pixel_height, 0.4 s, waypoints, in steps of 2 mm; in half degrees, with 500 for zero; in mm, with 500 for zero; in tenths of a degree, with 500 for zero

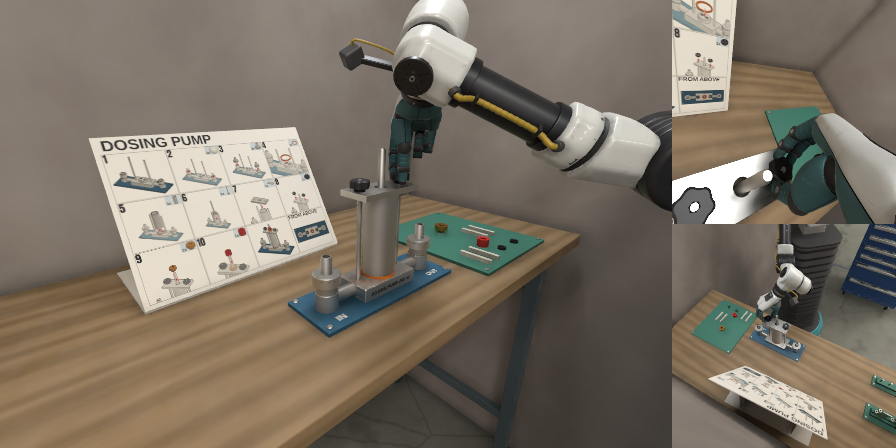R 107 110 576, -5 100 1, 11 -1 99, 20, tips 11 29 123, 24 64 125, 5 65 125, -10 43 56, -22 41 51. Base. Camera 1133, 0 33 95, 100 1 0

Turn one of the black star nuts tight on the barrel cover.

R398172512500491500507t500495500i500504500m500505500r501499500l501499501 B500500500
